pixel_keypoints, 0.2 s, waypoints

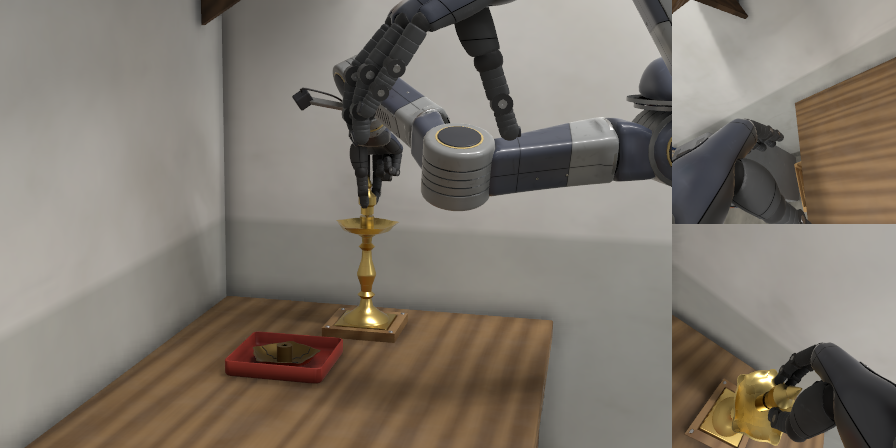R 52 -44 1696, 0 98 20, 25 -19 95, 26, tips 14 27 124, 24 68 125, 6 68 126, -10 41 58, -21 40 53. L 76 -76 786, 0 98 20, 100 -1 7, 96, tips 15 12 123, 21 -106 124, 4 -106 125, -13 -107 122, -28 -104 102. Base. Camera 528, 1 -98 -20

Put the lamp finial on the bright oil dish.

R530351499533462498528455501t500498500i500502500m500502500r500500500l500500500 L601127499 B500500500
